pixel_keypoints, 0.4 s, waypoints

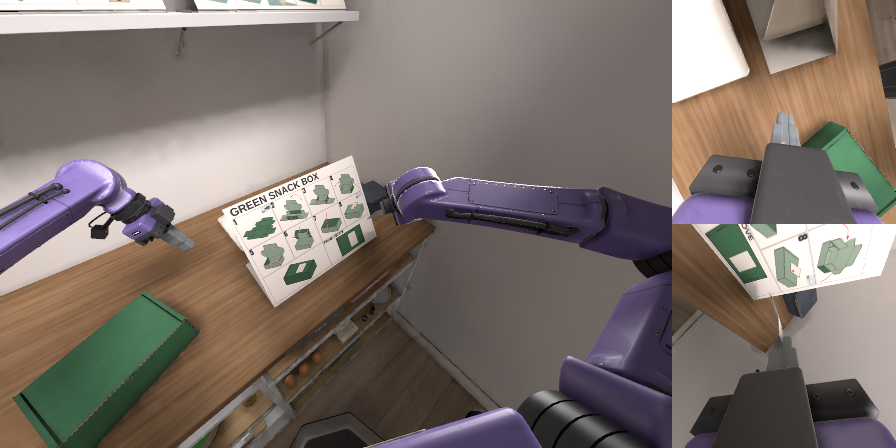R 152 -48 596, 4 1 100, -28 -96 2, 0. L -381 52 569, 37 62 70, 21 68 -71, 0. Base. Head -12 44. Camera 607, 0 -72 -69

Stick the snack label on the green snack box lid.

R503485267513507308512499312 L305484500348536495351523504 B500500500
